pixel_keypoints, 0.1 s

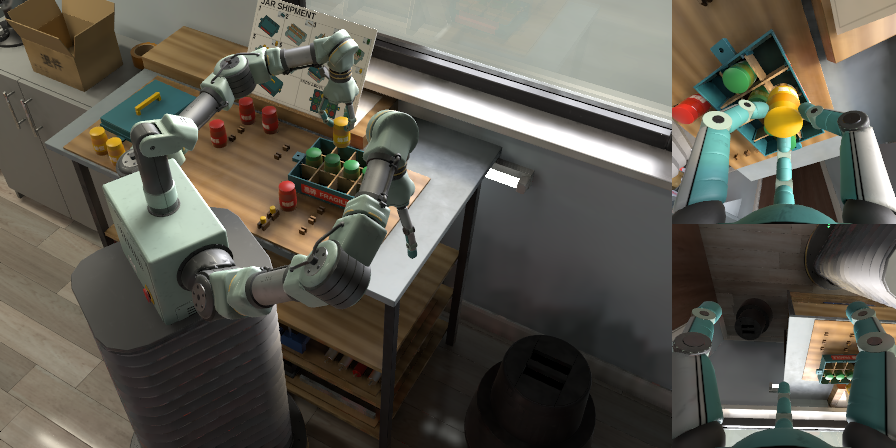R 104 4 1478, 2 69 72, -53 -60 60, 142, tips 0 -82 147, 71 41 147, -71 41 147. L 16 -284 2058, 3 70 72, 47 -64 61, 38, tips 0 27 146, 24 -14 146, -23 -13 145. Base. Camera 2340, -2 -70 -72

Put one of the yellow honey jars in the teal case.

R553436500574539500529466500 L504294501508341499501354503t500484494i482512491m517509492 B500500500
